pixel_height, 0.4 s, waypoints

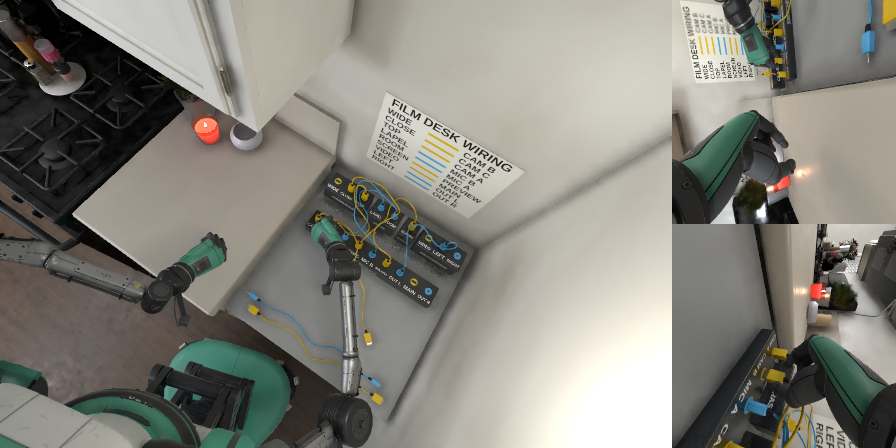R 68 963 361, 37 66 65, -86 -2 50, 7, tips 16 31 124, 16 61 125, 7 45 63, -10 44 56, -22 42 50. L -263 894 272, -25 67 70, -94 0 -33, 10, tips 15 -29 124, 15 -64 126, 6 -44 74, -10 -40 66, -21 -39 59. Base. Camera 1028, 8 93 36, 100 -8 0

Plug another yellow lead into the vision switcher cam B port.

R330225062496500495493t500514496i502485495m500500500r500500500l500500500 L210243134500500500499i500500500m500500500r500499499l500500500 B500500500
